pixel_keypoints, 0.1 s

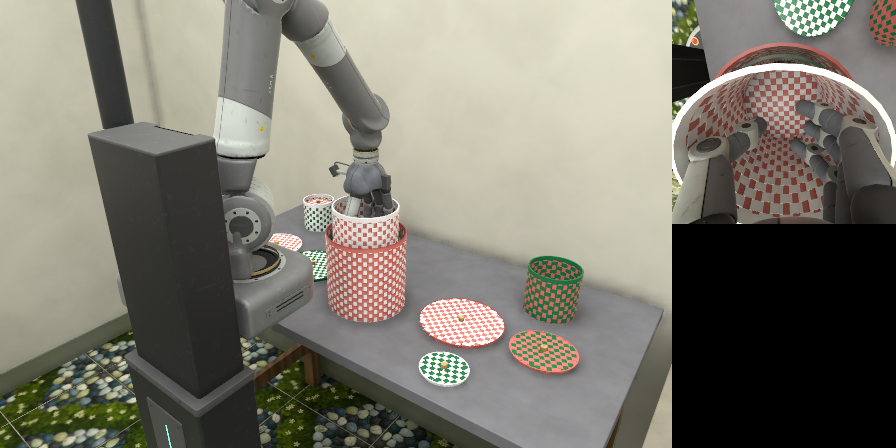R 73 16 1240, 2 92 40, 64 -32 70, 50, tips 0 -36 177, 30 23 177, 0 38 178, -30 21 177. Base. Camera 718, -3 -91 -41

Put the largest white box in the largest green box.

R529460511517538504540517518t500483499i500511501m500510499r500511502 B500500500
